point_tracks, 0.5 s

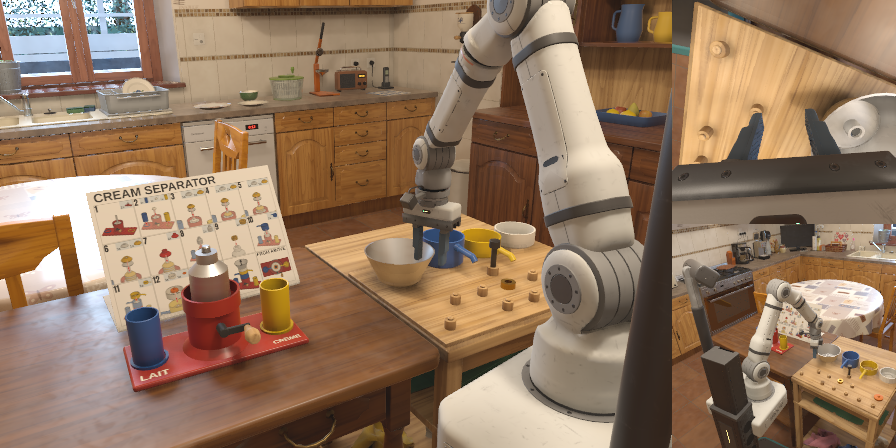R 200 69 1174, 2 94 33, -81 -18 56, 45. Base. Camera 582, -3 -94 -33
0: (431.1, 201.3, 1.135)
1: (443.2, 258.6, 1.156)
2: (415.5, 252.2, 1.193)
base: (0.000, 0.000, 0.000)

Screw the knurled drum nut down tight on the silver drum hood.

0: (483.6, 209.2, 1.183)
1: (494.6, 263.8, 1.205)
2: (466.1, 257.8, 1.240)
